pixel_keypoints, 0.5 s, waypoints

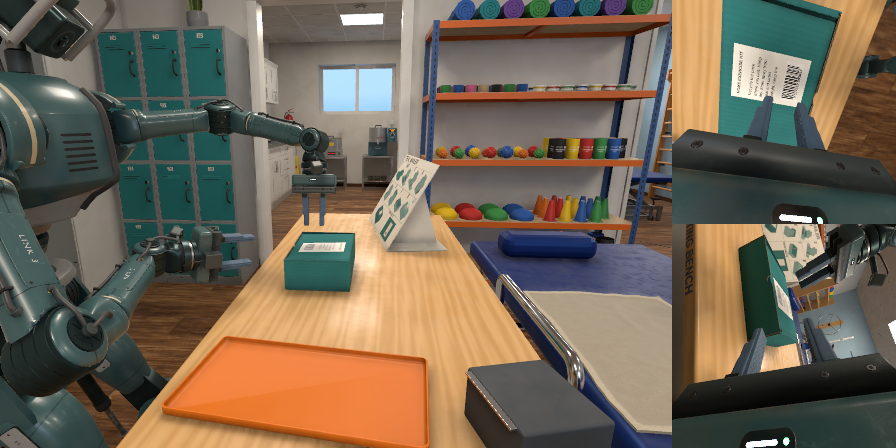R -204 60 896, 77 -4 64, 16 -95 -26, 50. L -57 -7 1027, -1 100 4, -99 -1 11, 29. Base. Camera 386, -1 -97 -25

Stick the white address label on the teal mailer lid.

R358545500409558500412516500 L482405583471467583492468583 B500500500
